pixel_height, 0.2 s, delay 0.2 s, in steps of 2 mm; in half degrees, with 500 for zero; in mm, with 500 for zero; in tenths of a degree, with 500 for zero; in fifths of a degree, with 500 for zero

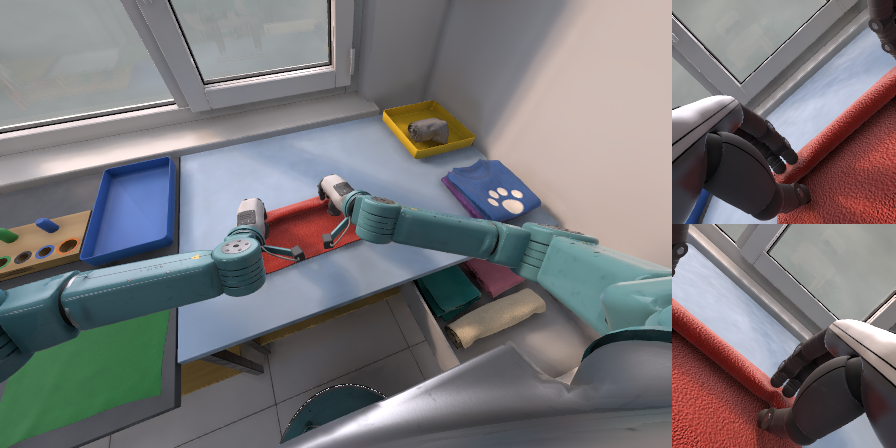R -21 467 397, -21 91 35, -36 -41 84, 25, tips 15 27 124, 21 66 126, 4 67 125. L -172 468 334, -8 91 40, 28 40 -87, 23, tips 15 -28 125, 21 -66 126, 4 -66 125. Base. Head -20 54. Camera 1205, 0 81 58, 100 0 0

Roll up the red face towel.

R327204367472500488500t500500500i500500499m500500500 L263225367471500491501t500500500i500499500m500500500 B500500500
